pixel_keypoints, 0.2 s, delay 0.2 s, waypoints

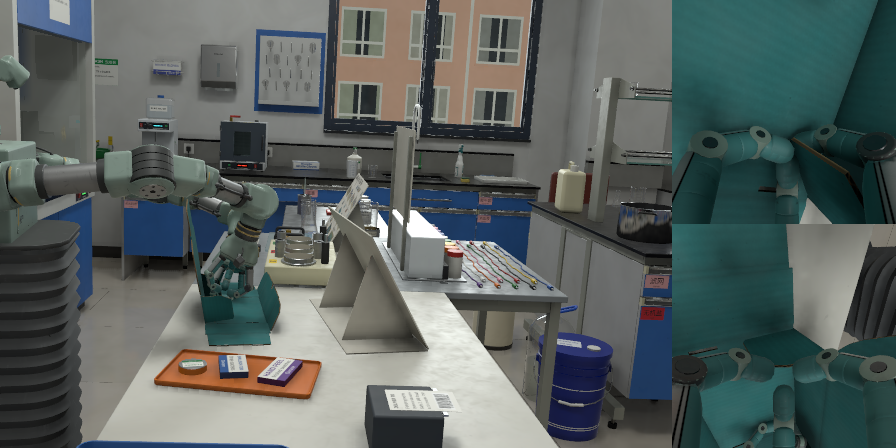R -270 164 1629, -39 90 21, -84 -44 31, 18, tips 0 -17 133, 14 8 132, -14 8 133. L -313 209 1827, -23 95 -22, -36 -29 -88, 2, tips 0 16 135, 6 3 129, -4 1 128. Base. Camera 1389, 5 -98 -17

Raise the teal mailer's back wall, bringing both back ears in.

R405545502395618501379604503t500494500i506504500m494504500 L394559504380623505384624501t500489493i492498498m505500498 B500500500
